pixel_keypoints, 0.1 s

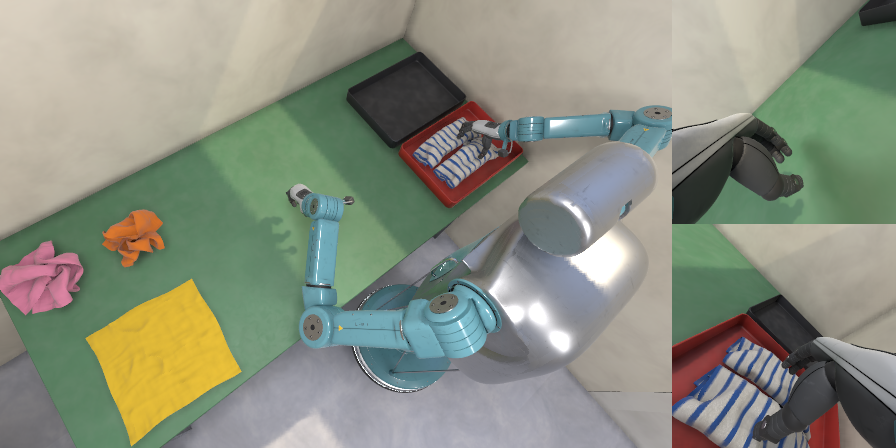R 456 -266 1289, -13 39 91, -62 -75 23, 83, tips 15 -3 124, 21 95 126, 4 96 125. L -102 -49 1144, -13 39 91, 62 75 -23, 30, tips 15 -24 124, 21 -69 126, 4 -70 125. Base. Camera 1939, 13 -39 -91

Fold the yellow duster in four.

R650347498643396499623367497t500500500i500500500m500500500 L467446500469481501461467499t500499500i500501501m500500500 B500500500
